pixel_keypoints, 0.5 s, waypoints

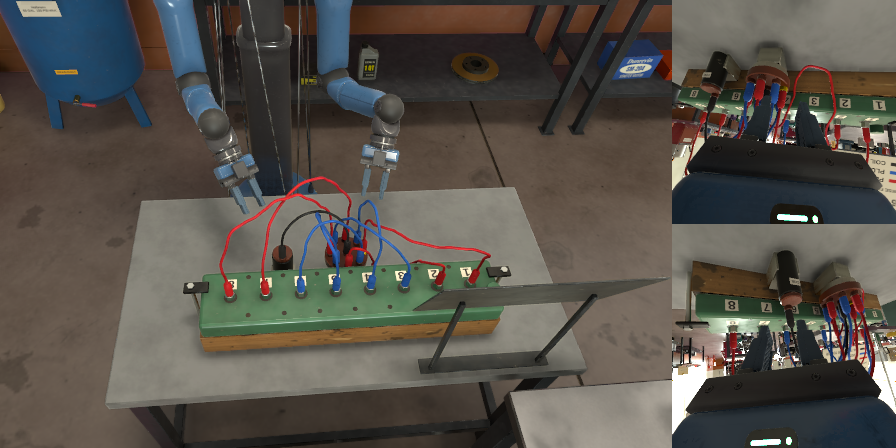R -212 -47 1306, 40 89 21, 81 -45 38, 36. L 98 -83 1371, -18 96 21, 98 19 -7, 36. Base. Camera 2038, 5 -61 -79

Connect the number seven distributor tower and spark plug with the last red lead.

R410391516417461524436449522 L551382496554451497533447496 B500500500
